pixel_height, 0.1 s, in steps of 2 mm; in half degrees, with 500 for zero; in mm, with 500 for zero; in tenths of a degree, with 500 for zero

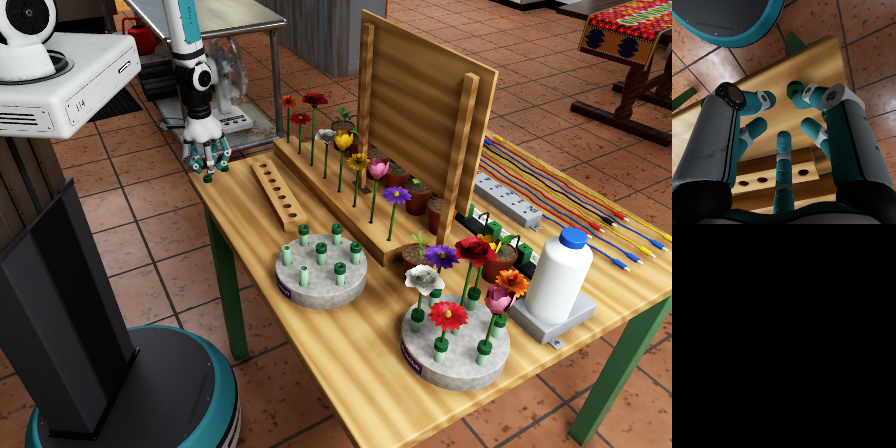R -340 718 1179, 0 100 0, 76 0 65, 40, tips 0 -28 147, 27 -8 146, 16 23 147, -16 22 146, -26 -9 146. Base. Camera 1578, 1 61 79, 100 -1 0

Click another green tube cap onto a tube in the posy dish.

R205167421501498500499t500500499i500500500m500499500r500499500l500499500 B500500500
